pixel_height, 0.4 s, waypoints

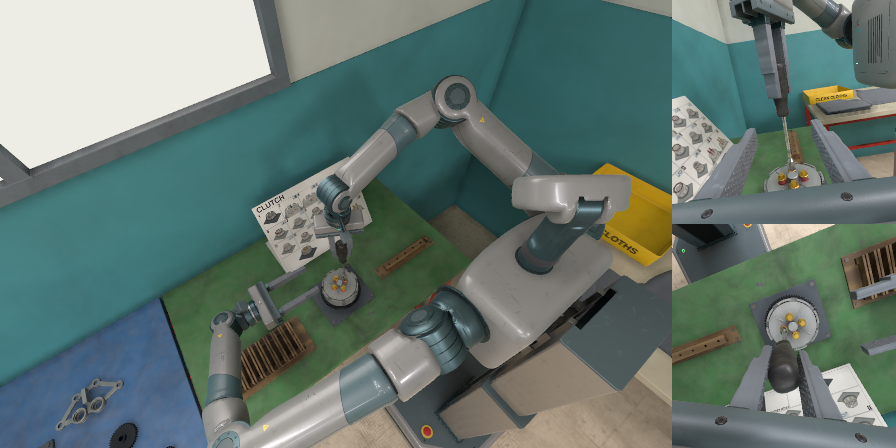R -43 794 493, 0 100 0, -99 0 -10, 33. L -146 834 424, 84 3 54, 54 0 -84, 70. Base. Camera 1065, -6 80 60, 100 8 0

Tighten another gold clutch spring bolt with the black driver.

R341252268500565500511 L307279231 B500500500
